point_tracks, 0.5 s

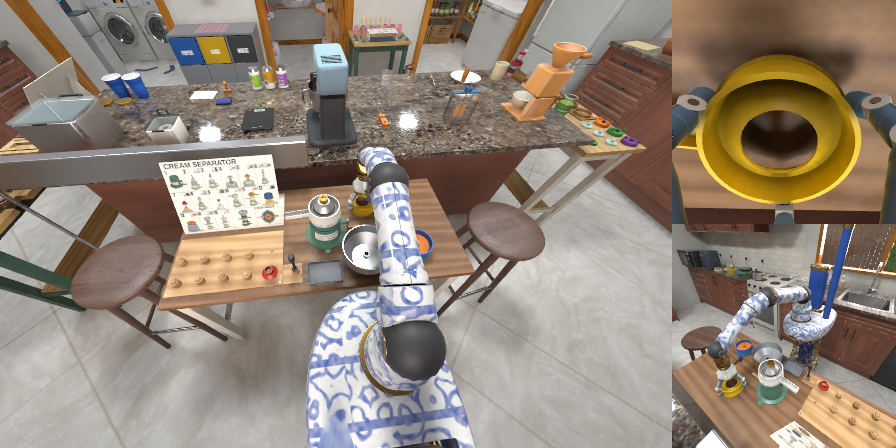R 115 -101 1022, 0 60 80, -93 -29 22, 111, tips 0 -67 147, 52 30 147, -54 32 147. Base. Head -6 54. Camera 801, 0 -59 -81
0: (362.8, 181.4, 0.925)
1: (374.2, 204.9, 1.008)
2: (346.7, 197.1, 1.036)
3: (0.000, -0.067, 0.147)
4: (0.052, 0.030, 0.147)
5: (-0.054, 0.032, 0.147)
base: (0.000, 0.000, 0.000)
head: (-0.113, 0.943)

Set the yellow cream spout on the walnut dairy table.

0: (362.5, 183.4, 0.933)
1: (372.2, 206.1, 1.017)
2: (348.1, 199.2, 1.042)
3: (0.000, -0.052, 0.149)
4: (0.029, 0.018, 0.146)
5: (-0.030, 0.017, 0.145)
